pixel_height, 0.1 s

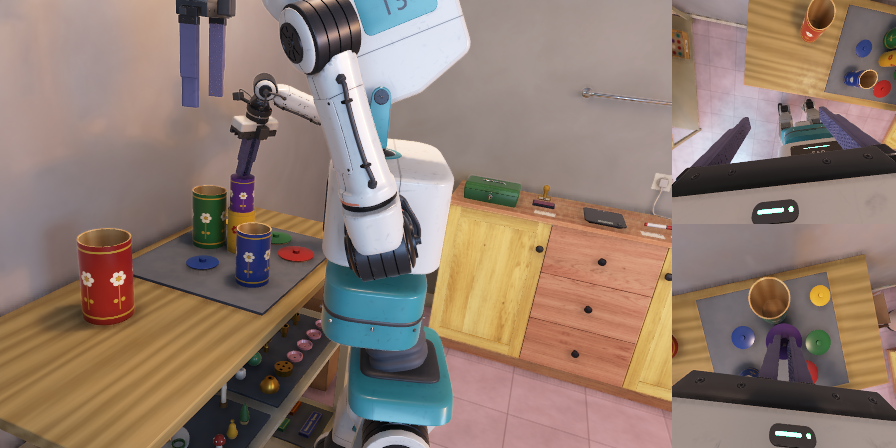R -232 415 1505, -22 96 18, 68 2 73, 14. L -205 122 887, 0 100 0, 6 0 100, 128. Base. Camera 676, 3 35 94, 100 -9 0

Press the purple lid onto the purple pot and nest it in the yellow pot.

R242182223500500500486 L203093554 B500500500
